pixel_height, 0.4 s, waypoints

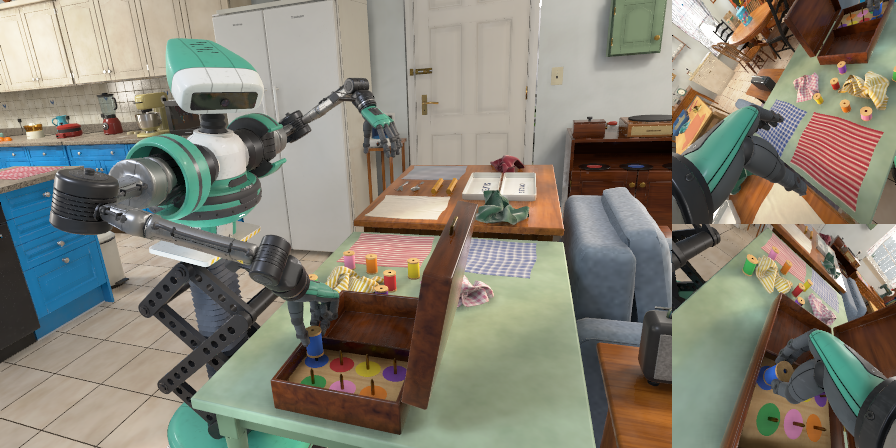R -85 474 775, 0 100 0, 52 0 85, 24, tips 15 25 124, 24 63 125, 6 65 125, -10 42 56, -22 42 51. L 106 260 1435, 0 100 0, -56 0 83, 96, tips 15 12 123, 21 -106 124, 4 -106 125, -13 -107 122, -28 -104 102. Base. Camera 564, -3 32 95, 100 9 0

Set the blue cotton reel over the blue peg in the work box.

R312337080500500500485t502514496i498492497m500495498r500500500l500500500 B500500500
